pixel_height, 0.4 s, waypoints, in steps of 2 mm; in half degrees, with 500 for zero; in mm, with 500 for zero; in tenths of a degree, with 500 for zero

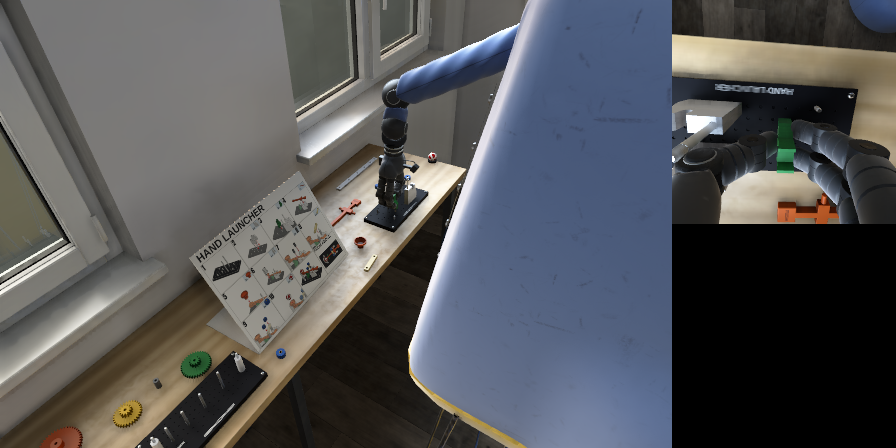R 117 885 1232, -3 100 -3, -58 -4 -81, 8, tips 0 -15 176, 15 15 178, -15 15 178. Base. Camera 1701, -5 62 78, 100 8 0

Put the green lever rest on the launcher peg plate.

R391201403500499501492t500523489i500482492m500483493 B500500500
